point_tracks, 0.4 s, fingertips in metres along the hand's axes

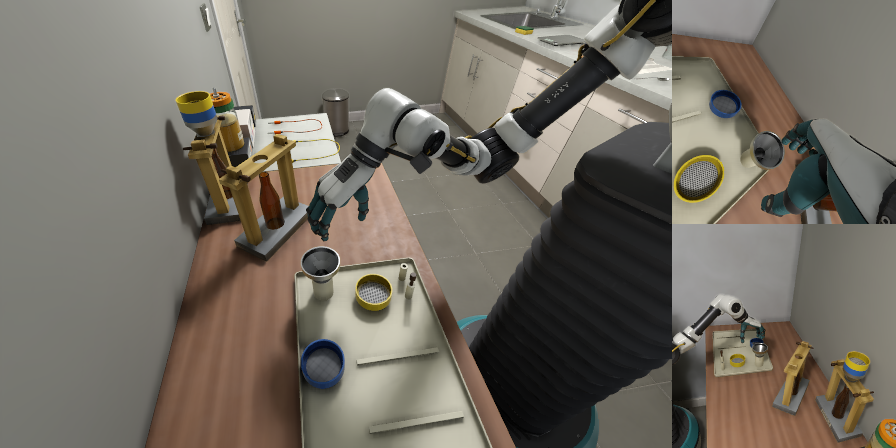R 14 1 607, 0 68 74, -85 40 -36, 76, tips 15 1 125, 21 93 125, 4 92 125, -12 93 122, -27 92 108. Base. Camera 619, -3 -72 -69
0: (342.8, 175.9, 0.519)
1: (361.4, 214.1, 0.625)
2: (321.3, 233.1, 0.590)
3 thumb: (0.015, 0.001, 0.125)
4 index: (0.021, 0.093, 0.125)
5 middle: (0.004, 0.092, 0.125)
6 ring: (-0.012, 0.093, 0.122)
7 little: (-0.027, 0.092, 0.108)
base: (0.000, 0.000, 0.000)

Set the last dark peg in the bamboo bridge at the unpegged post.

0: (383.5, 196.9, 0.529)
1: (390.6, 228.8, 0.640)
2: (363.6, 256.6, 0.589)
3 thumb: (0.016, 0.001, 0.125)
7 little: (-0.028, 0.095, 0.107)
